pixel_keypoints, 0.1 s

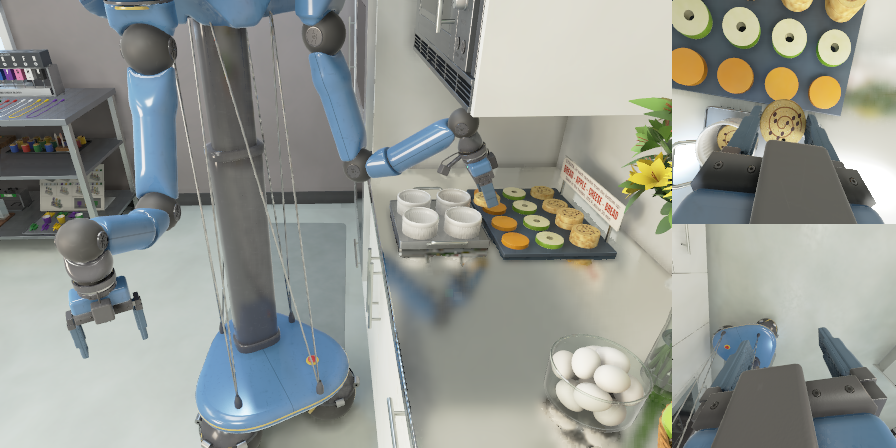R -423 221 899, 1 87 50, -89 24 -40, 94. L 409 -75 1267, 42 79 46, 1 50 -87, 62. Base. Camera 680, -1 -87 -50

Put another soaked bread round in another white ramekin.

R263596500 L622409489639476492632456487 B500500500
